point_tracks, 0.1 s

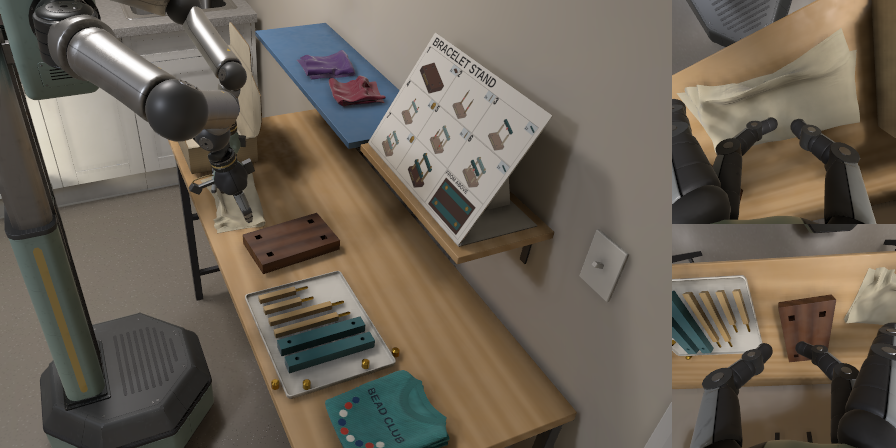R -220 -31 1503, 20 71 68, -41 -57 71, 26, tips 0 -23 145, 23 102 130, 0 21 146, -23 103 129. L -315 -152 1843, -5 76 65, 8 -65 76, 14, tips 0 17 145, 23 -103 129, 0 -15 147, -23 -103 129. Base. Camera 1113, 3 -79 -61
0: (228.1, 172.5, 1.422)
1: (247.0, 215.6, 1.487)
2: (241.1, 205.1, 1.520)
3: (0.000, -0.023, 0.145)
4: (0.023, 0.102, 0.130)
5: (0.000, 0.021, 0.146)
6: (-0.023, 0.103, 0.129)
10: (226.2, 137.6, 1.765)
11: (230.0, 168.5, 1.856)
12: (227.6, 175.3, 1.830)
13: (0.000, 0.017, 0.145)
14: (0.023, -0.103, 0.129)
15: (0.000, -0.015, 0.147)
16: (-0.023, -0.103, 0.129)
base: (0.000, 0.000, 0.000)

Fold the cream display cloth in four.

0: (228.2, 172.6, 1.422)
1: (247.0, 215.6, 1.487)
2: (241.1, 205.1, 1.520)
4: (0.023, 0.103, 0.129)
5: (0.000, 0.022, 0.147)
10: (228.5, 138.7, 1.763)
11: (231.7, 170.1, 1.852)
12: (230.9, 176.8, 1.826)
13: (0.000, 0.017, 0.144)
14: (0.023, -0.103, 0.130)
